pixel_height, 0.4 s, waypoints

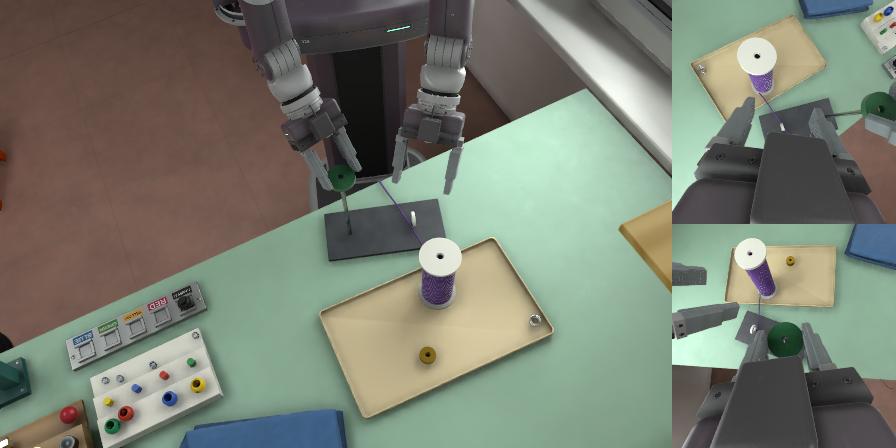R -86 862 591, 38 76 -53, -81 -1 -59, 50. L 56 876 576, -21 76 -61, -95 0 32, 79. Base. Camera 1089, -9 87 49, 99 11 0

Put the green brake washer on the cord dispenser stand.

R340176216500500500497 L422179213 B500500500
